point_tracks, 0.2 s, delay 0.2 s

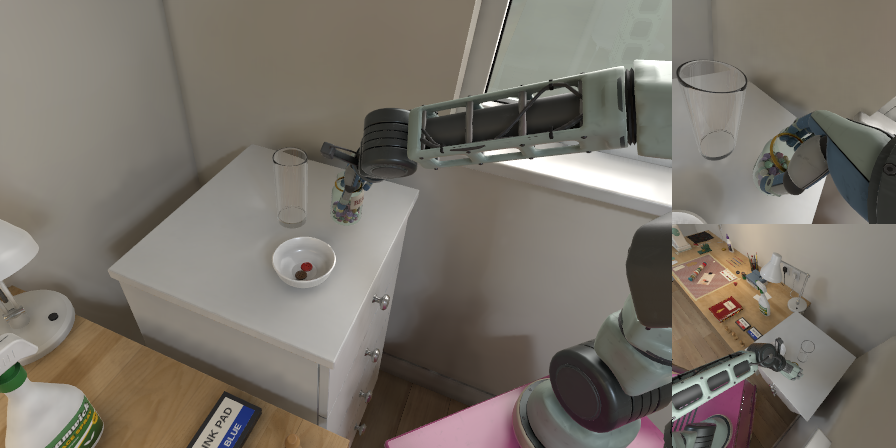R 17 -58 817, -34 68 65, 15 -65 75, 51, tips 13 8 105, 18 71 105, 3 73 105, -11 69 102, -23 67 92. Camera 1465, 4 -75 -66
0: (369.2, 140.5, 0.738)
1: (341.4, 203.8, 0.790)
2: (346.6, 181.0, 0.843)
3: (0.013, 0.008, 0.105)
4: (0.018, 0.071, 0.105)
5: (0.003, 0.073, 0.105)
6: (-0.011, 0.069, 0.102)
7: (-0.023, 0.067, 0.092)

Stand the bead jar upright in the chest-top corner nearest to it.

0: (382.5, 129.4, 0.768)
1: (353.2, 185.9, 0.832)
2: (362.7, 170.3, 0.872)
3: (0.012, 0.030, 0.102)
4: (0.017, 0.059, 0.104)
5: (0.003, 0.063, 0.104)
6: (-0.010, 0.066, 0.102)
